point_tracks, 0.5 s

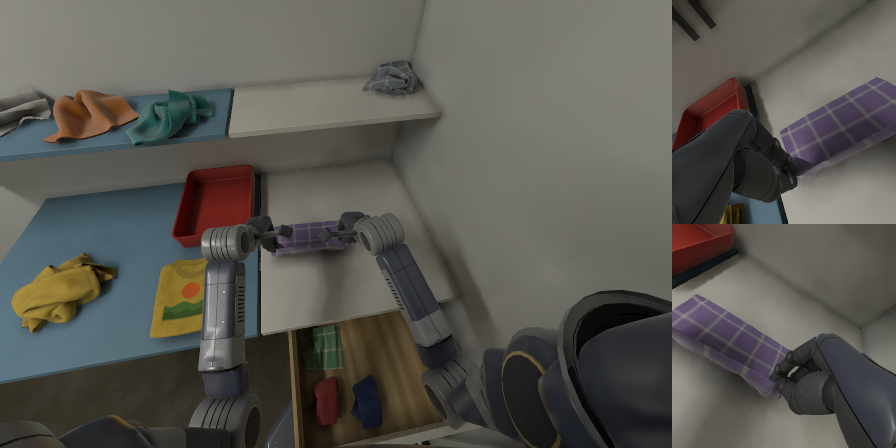R 26 47 711, -14 58 80, -14 -81 56, 0, tips 16 55 119, 26 56 126, 3 52 125, -13 48 121, -27 50 109. L -172 54 704, 15 54 83, 14 81 -56, 0, tips 11 -30 126, 20 -38 121, 4 -41 120, -13 -46 122, -28 -49 109. Base. Head -10 52. Camera 1440, 0 -61 -79
0: (352.7, 213.7, 0.615)
1: (344.8, 242.9, 0.706)
2: (343.6, 236.8, 0.717)
3: (0.016, 0.055, 0.119)
4: (0.026, 0.056, 0.126)
5: (0.003, 0.052, 0.125)
6: (-0.013, 0.048, 0.121)
7: (-0.027, 0.050, 0.109)
10: (255.2, 218.3, 0.605)
11: (272.9, 245.7, 0.699)
12: (272.9, 239.5, 0.710)
13: (0.011, -0.030, 0.126)
14: (0.020, -0.038, 0.121)
15: (0.004, -0.041, 0.120)
16: (-0.013, -0.046, 0.122)
17: (-0.028, -0.049, 0.109)
base: (0.000, 0.000, 0.000)
head: (-0.174, 0.906)

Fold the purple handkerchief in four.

0: (356.7, 227.6, 0.597)
1: (347.9, 255.1, 0.689)
2: (346.5, 248.6, 0.700)
3: (0.021, 0.078, 0.103)
4: (0.019, 0.035, 0.116)
5: (0.005, 0.042, 0.120)
6: (-0.013, 0.049, 0.121)
7: (-0.027, 0.051, 0.109)
10: (254.9, 235.0, 0.583)
11: (273.3, 259.9, 0.678)
12: (273.1, 253.2, 0.689)
13: (0.015, -0.051, 0.119)
14: (0.019, -0.027, 0.114)
15: (0.005, -0.039, 0.119)
